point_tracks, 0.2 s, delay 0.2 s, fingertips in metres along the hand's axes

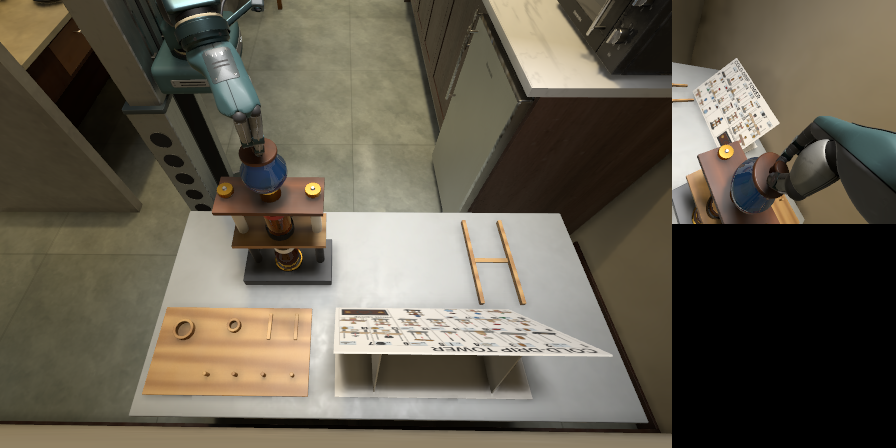R -123 -123 494, 4 54 84, 39 76 -51, 4, tips 16 33 124, 16 60 125, 7 45 62. Base. Camera 787, -1 -53 -85
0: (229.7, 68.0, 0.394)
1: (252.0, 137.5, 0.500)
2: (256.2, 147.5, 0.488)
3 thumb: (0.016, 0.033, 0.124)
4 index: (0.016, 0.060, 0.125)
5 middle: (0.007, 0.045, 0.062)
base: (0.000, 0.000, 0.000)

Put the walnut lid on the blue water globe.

0: (229.0, 65.8, 0.391)
1: (251.4, 135.9, 0.498)
2: (255.8, 146.5, 0.485)
3 thumb: (0.016, 0.031, 0.124)
4 index: (0.016, 0.062, 0.125)
